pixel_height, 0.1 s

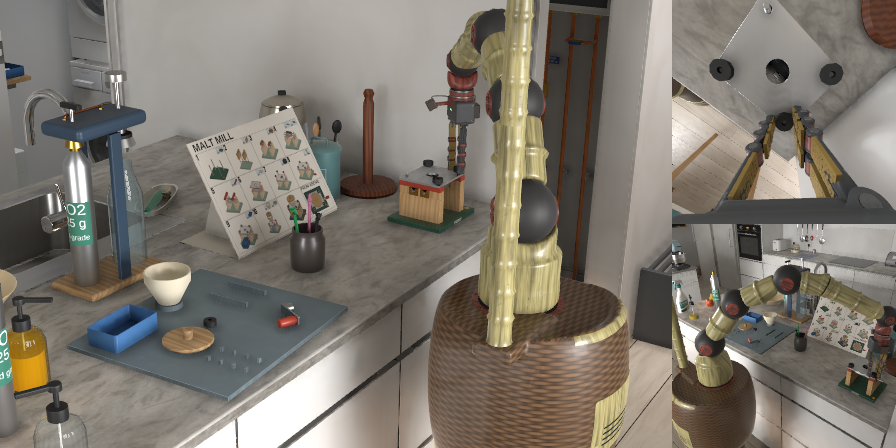R 324 847 2597, 0 100 0, -17 0 99, 26. Base. Camera 990, 0 36 93, 100 0 0

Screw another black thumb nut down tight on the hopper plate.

R458164144500536500491 B500500500
